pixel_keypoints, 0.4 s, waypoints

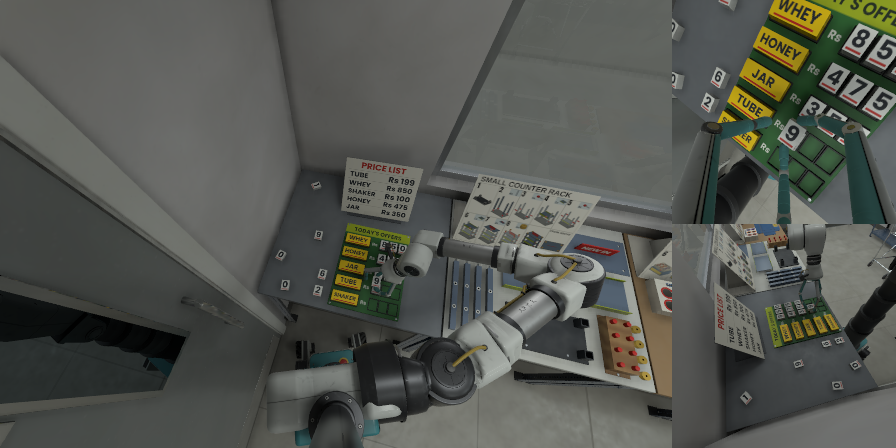R 142 213 1112, -31 36 88, 92 34 19, 44, tips 0 -28 200, 25 14 200, -25 14 199. Base. Camera 1155, 0 -46 -89

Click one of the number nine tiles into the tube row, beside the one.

R563585500541592501553597498t500500500i496499499m504499499 B500500500
